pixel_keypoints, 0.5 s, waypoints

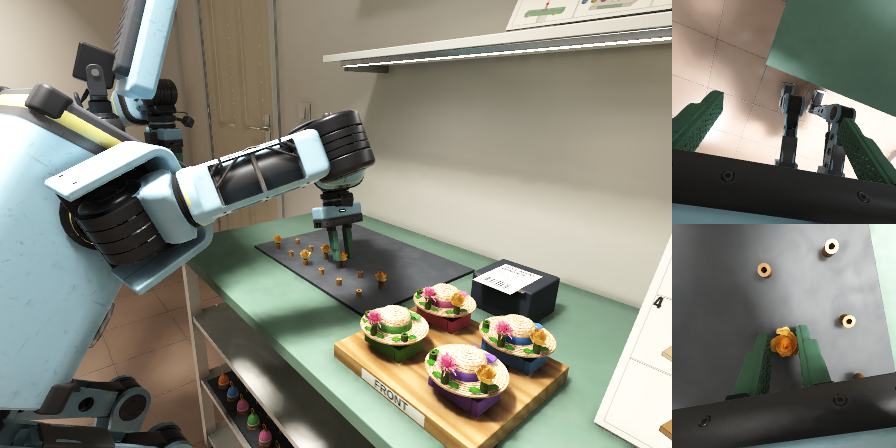R 17 74 959, 13 99 8, -84 15 -51, 24. L -453 -137 1082, 0 95 31, 73 21 -65, 110. Base. Camera 407, 0 -95 -31

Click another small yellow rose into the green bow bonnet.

R502420440512497435505499447 L327356500 B500500500
